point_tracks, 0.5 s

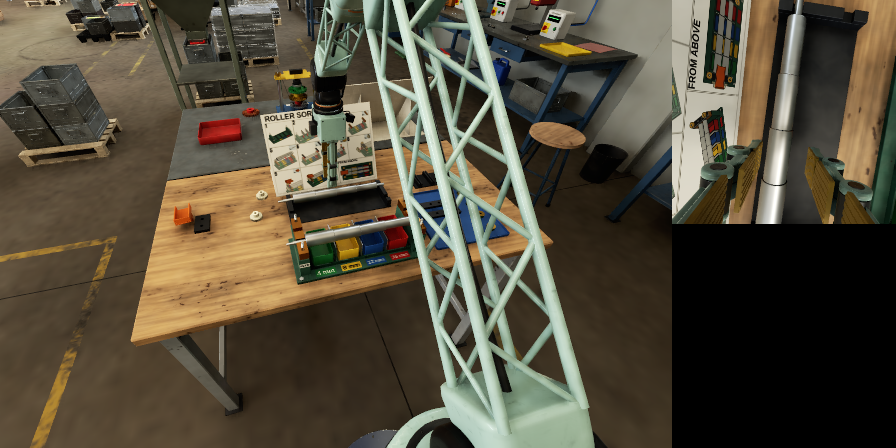R -22 -172 1053, 0 72 69, 26 67 -70, 54. Base. Head -15 45. Camera 738, 0 -71 -71
0: (328.1, 144.4, 0.970)
1: (326.2, 169.4, 1.079)
2: (331.3, 180.7, 1.027)
base: (0.000, 0.000, 0.000)
head: (-0.260, 0.785)

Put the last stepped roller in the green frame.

0: (327.9, 147.9, 0.980)
1: (325.9, 171.6, 1.090)
2: (330.9, 183.3, 1.040)
head: (-0.262, 0.785)
